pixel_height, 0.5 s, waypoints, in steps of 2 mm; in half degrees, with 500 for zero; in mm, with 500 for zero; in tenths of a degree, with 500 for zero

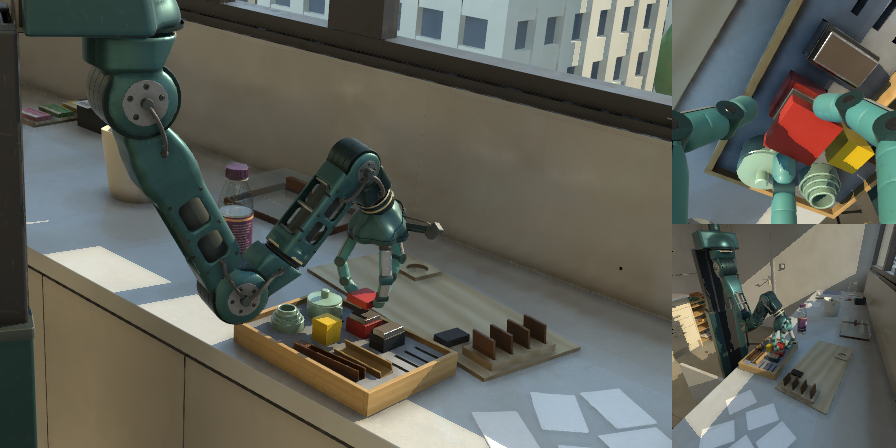R 108 691 1559, 0 100 0, -71 0 -71, 47, tips 0 -30 153, 28 16 154, -28 16 153. Base. Camera 1663, 2 35 94, 100 -7 0

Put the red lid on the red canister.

R372293483499499501485t500500500i493496497m507496498
